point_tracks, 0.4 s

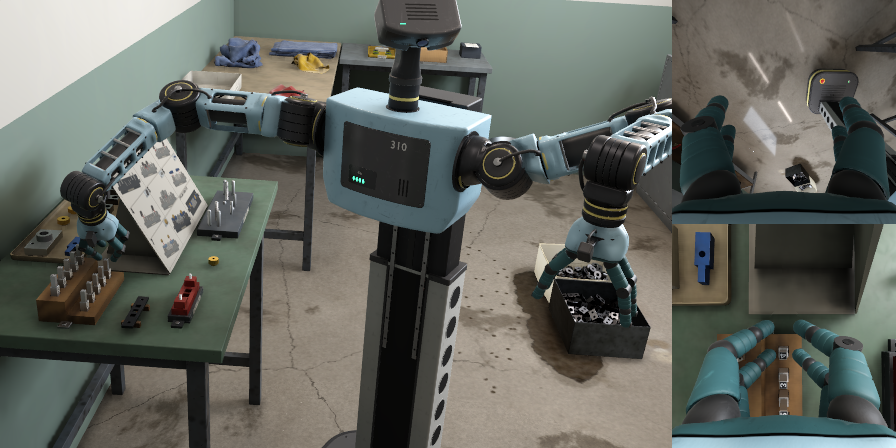R -523 59 1694, -3 58 82, 100 7 -2, 19, tips 19 -18 132, 19 18 131, -19 18 131, -19 -18 131. L 377 115 1122, -5 91 42, -84 -26 47, 112, tips 19 66 131, 19 -66 131, -19 -66 131, -19 66 131. Base. Camera 867, 5 -91 -41
0: (94.1, 218.3, 1.596)
1: (98.3, 248.1, 1.694)
2: (115.2, 249.4, 1.693)
3: (0.019, -0.018, 0.132)
4: (0.019, 0.018, 0.131)
5: (-0.019, 0.018, 0.131)
6: (-0.019, -0.018, 0.131)
10: (599.6, 226.9, 1.072)
11: (541.3, 285.4, 1.153)
12: (628.3, 312.5, 1.091)
13: (0.019, 0.066, 0.131)
14: (0.019, -0.066, 0.131)
15: (-0.019, -0.066, 0.131)
16: (-0.019, 0.066, 0.131)
base: (0.000, 0.000, 0.000)

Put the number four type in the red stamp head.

0: (94.4, 221.4, 1.599)
1: (98.6, 251.1, 1.697)
2: (115.3, 252.3, 1.697)
3: (0.019, -0.017, 0.131)
4: (0.019, 0.018, 0.130)
5: (-0.019, 0.018, 0.130)
10: (599.5, 226.8, 1.072)
11: (541.3, 285.3, 1.153)
12: (628.2, 312.3, 1.091)
